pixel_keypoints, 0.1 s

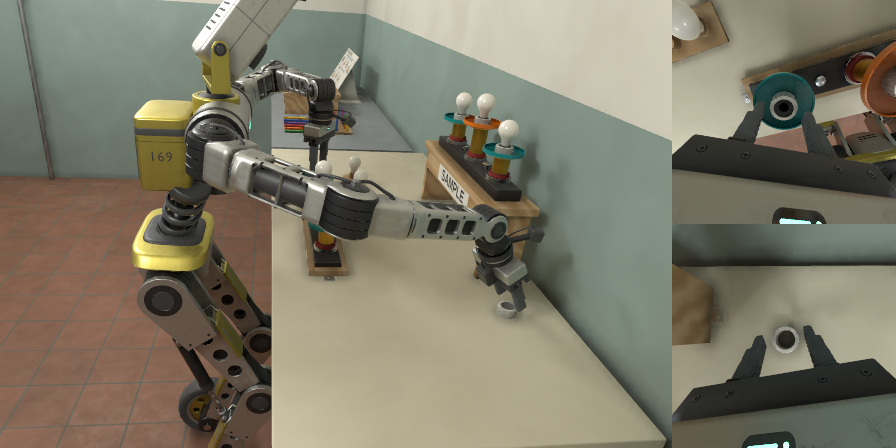R 365 152 1072, 40 73 55, 37 42 -83, 53. L -51 -173 1464, -7 90 43, -40 37 -84, 53. Base. Camera 618, 7 -90 -43

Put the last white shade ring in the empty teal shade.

R658549501 L484349501 B500500500
